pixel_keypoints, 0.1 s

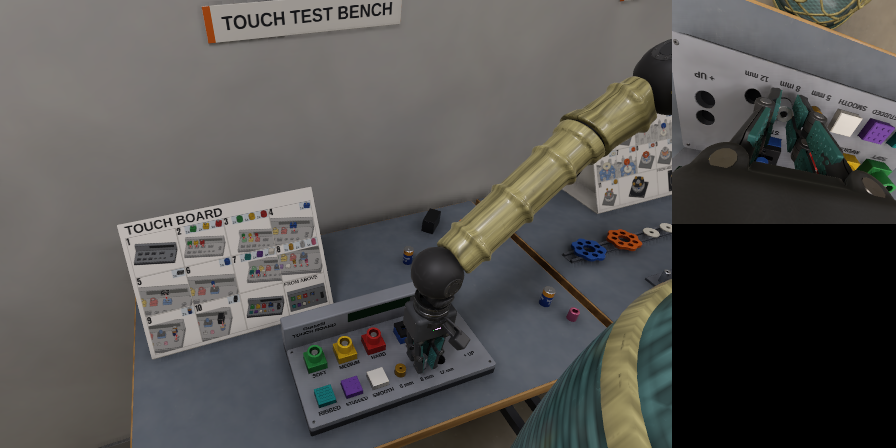R 173 263 854, 2 79 61, -95 21 -25, 18. Base. Camera 799, -1 -79 -61

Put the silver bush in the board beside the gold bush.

R592640506589695503580700508 B500500500
